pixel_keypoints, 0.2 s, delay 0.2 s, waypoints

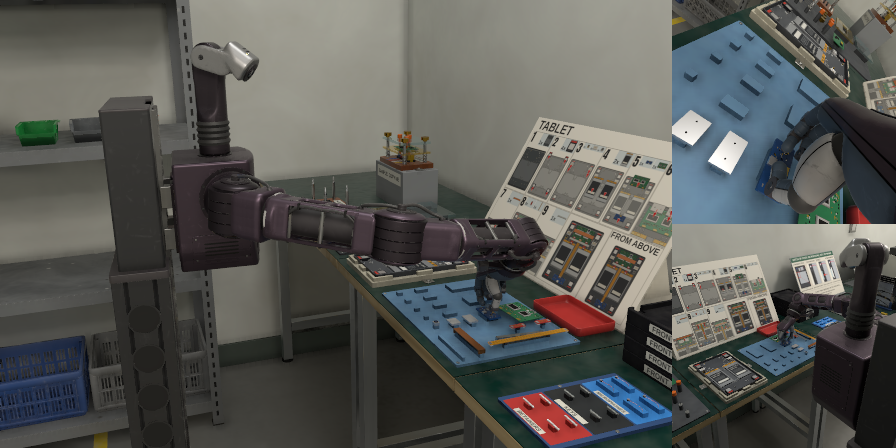R 302 171 1325, -2 96 27, -24 -27 93, 5, tips 15 27 90, 15 52 91, 5 36 62, -8 34 55, -18 33 50. Base. Camera 565, -2 -96 -28

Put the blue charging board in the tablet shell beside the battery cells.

R652548501651636499644627504t500499500i500501500m500500500r500500500l500500500 B500500500
